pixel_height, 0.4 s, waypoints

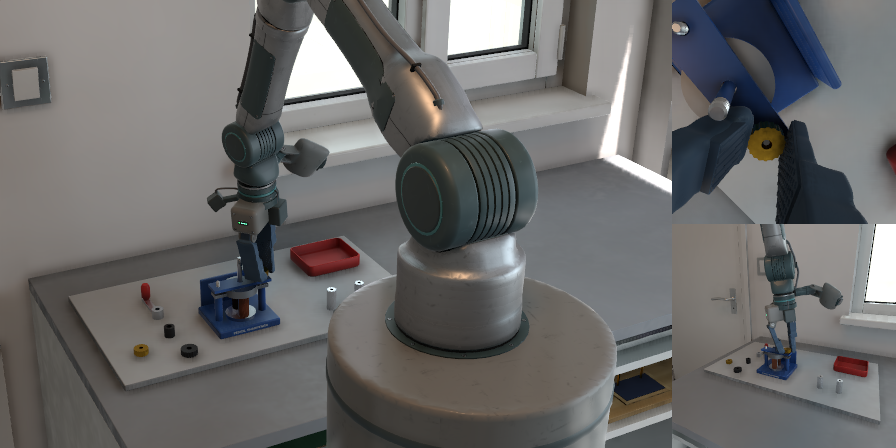R -112 873 1675, 5 99 13, 36 -14 92, 22. Base. Camera 977, 1 43 90, 100 -1 0

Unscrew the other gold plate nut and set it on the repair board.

R259265104500429500491 B500500500
